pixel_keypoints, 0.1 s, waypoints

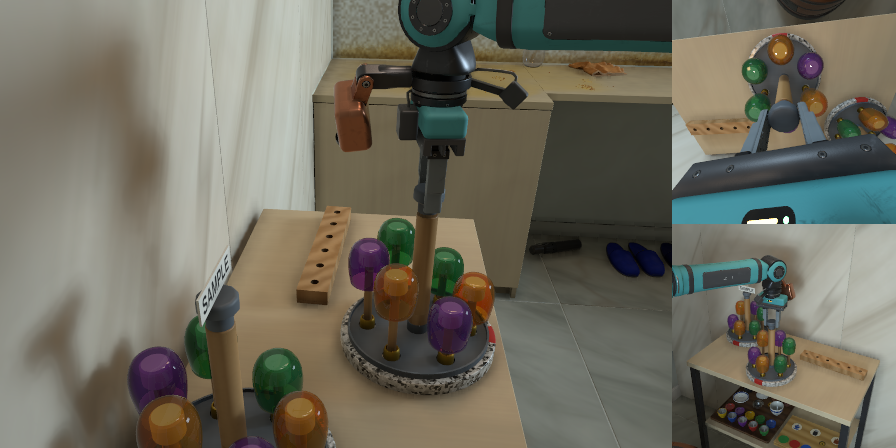R 118 -37 704, -1 88 47, 3 47 -88, 38. Camera 1316, 0 -88 -47

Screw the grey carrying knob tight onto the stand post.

R600314499604444488579463512
